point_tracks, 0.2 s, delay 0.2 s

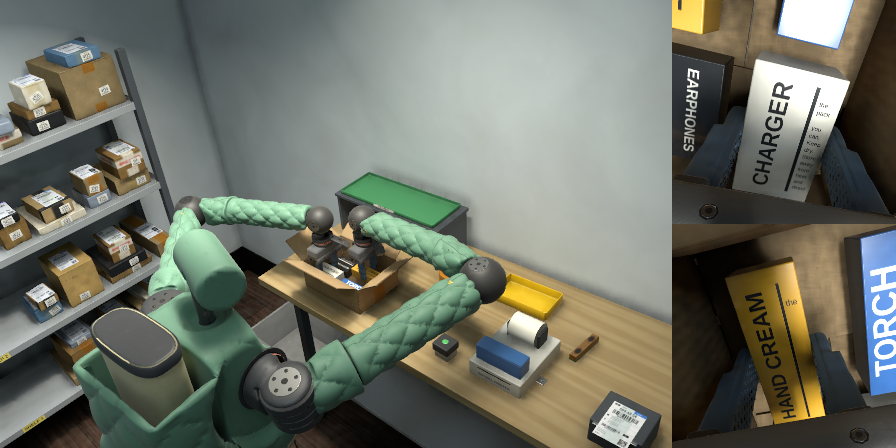R 107 159 2041, 12 83 54, -69 46 -56, 39. L -26 160 2070, 12 83 54, -70 46 -55, 54. Base. Camera 1305, -12 -83 -54
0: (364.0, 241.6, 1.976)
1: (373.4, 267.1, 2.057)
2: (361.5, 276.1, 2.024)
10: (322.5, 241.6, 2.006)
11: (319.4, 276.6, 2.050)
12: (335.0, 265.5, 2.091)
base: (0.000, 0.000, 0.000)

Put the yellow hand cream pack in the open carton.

0: (363.9, 245.4, 1.983)
1: (375.0, 269.3, 2.068)
2: (360.2, 280.8, 2.027)
10: (323.0, 245.1, 2.012)
11: (318.3, 281.2, 2.052)
12: (337.1, 267.8, 2.101)
